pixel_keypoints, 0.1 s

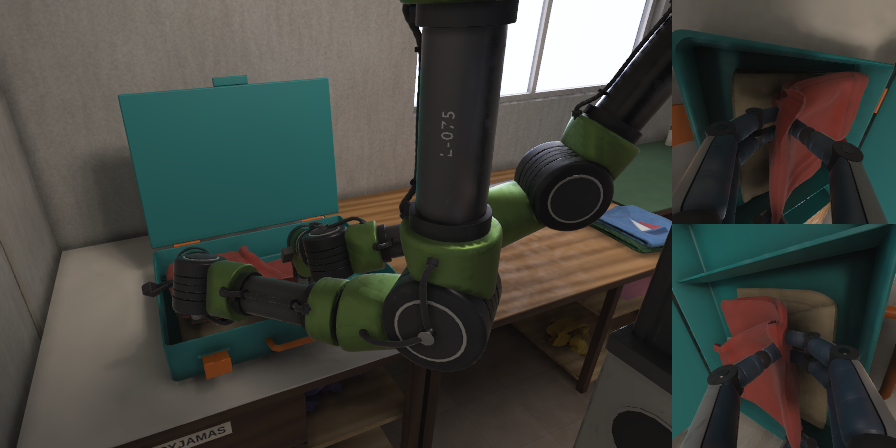R -75 113 904, -19 56 81, 33 81 -48, 0, tips 0 -8 143, 12 9 145, -12 10 145. L -255 150 839, -19 56 81, -34 -81 48, 4, tips 0 10 143, 12 -11 145, -12 -11 145. Base. Camera 620, -1 -89 -46

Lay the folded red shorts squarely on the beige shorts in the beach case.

R471538495463579494465588497t500517491i500485493m500485493 L361574493364613492367626495t500483492i500516493m500514494 B500500500
